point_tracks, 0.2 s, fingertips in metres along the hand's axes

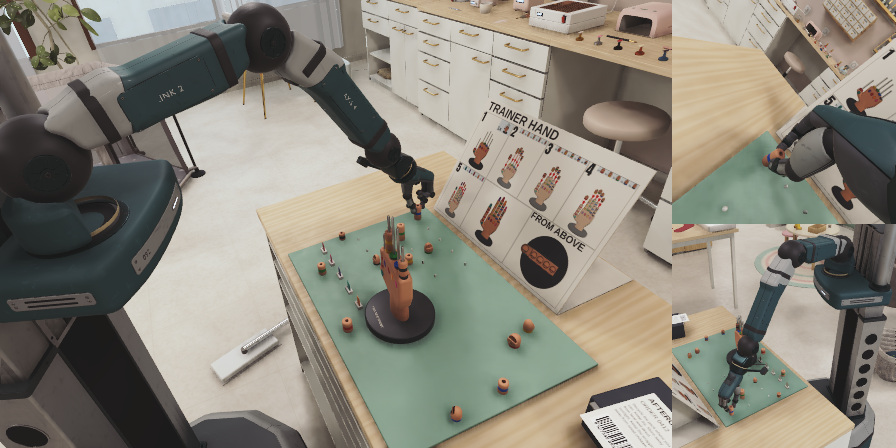R 203 -44 1114, 12 80 59, 80 -43 42, 4, tips 15 33 124, 16 60 125, 6 43 72. Base. Camera 685, -12 -80 -58
0: (416.6, 162.6, 1.044)
1: (413.7, 207.3, 1.109)
2: (420.7, 203.4, 1.119)
3 thumb: (0.015, 0.033, 0.124)
4 index: (0.016, 0.060, 0.125)
5 middle: (0.006, 0.043, 0.072)
base: (0.000, 0.000, 0.000)

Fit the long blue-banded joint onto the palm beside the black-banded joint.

0: (416.6, 161.1, 1.040)
1: (414.3, 205.8, 1.106)
2: (420.2, 202.5, 1.114)
3 thumb: (0.016, 0.043, 0.121)
4 index: (0.017, 0.051, 0.122)
5 middle: (0.006, 0.043, 0.069)
